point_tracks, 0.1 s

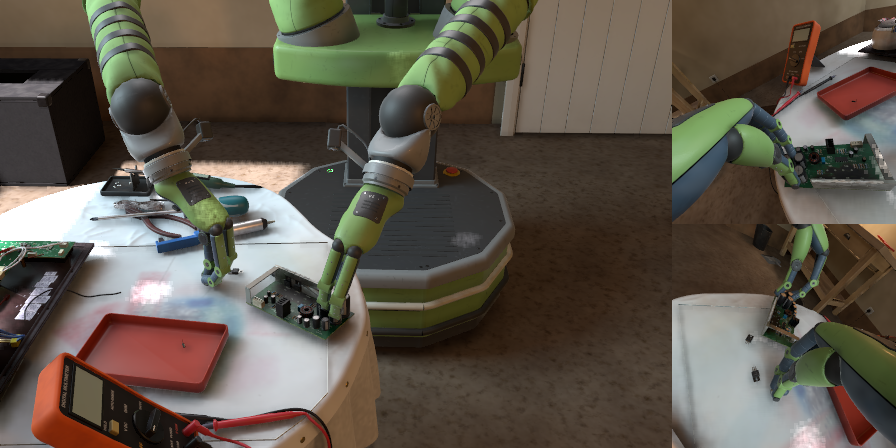R -180 70 1012, -2 85 53, 70 39 -60, 0, tips 15 34 146, 23 43 144, 6 43 144. L 2 94 915, -22 84 49, 26 -43 86, 24, tips 15 -19 147, 24 -55 146, 6 -61 143. Camera 604, -2 -85 -52
0: (202.6, 199.6, 0.949)
1: (205.3, 269.0, 1.018)
2: (213.6, 274.9, 1.006)
3: (0.015, 0.034, 0.146)
4: (0.023, 0.043, 0.144)
5: (0.006, 0.043, 0.144)
10: (358.3, 217.2, 0.856)
11: (340.9, 286.7, 0.934)
12: (332.1, 304.4, 0.896)
13: (0.015, -0.019, 0.147)
14: (0.024, -0.055, 0.146)
15: (0.006, -0.061, 0.143)

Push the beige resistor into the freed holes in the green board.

0: (201.1, 199.8, 0.947)
1: (204.9, 268.6, 1.018)
2: (211.8, 275.2, 1.005)
3: (0.016, 0.042, 0.145)
4: (0.021, 0.039, 0.141)
5: (0.006, 0.042, 0.143)
10: (358.7, 217.0, 0.856)
11: (339.7, 289.5, 0.927)
12: (333.9, 300.9, 0.903)
13: (0.021, -0.057, 0.144)
14: (0.017, -0.024, 0.129)
15: (0.006, -0.048, 0.137)
